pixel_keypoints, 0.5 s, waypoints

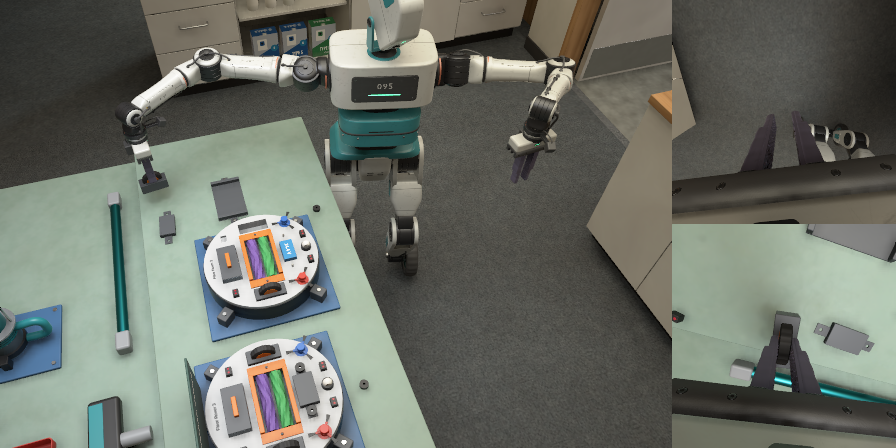R -611 -158 1869, 1 64 77, 41 69 -59, 17. L 559 -144 1721, 1 64 77, -93 28 -23, 25. Base. Camera 1440, -1 -64 -77

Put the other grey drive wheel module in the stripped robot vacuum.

R349406454357444454358451459 L691384500675431500687425500 B500500500
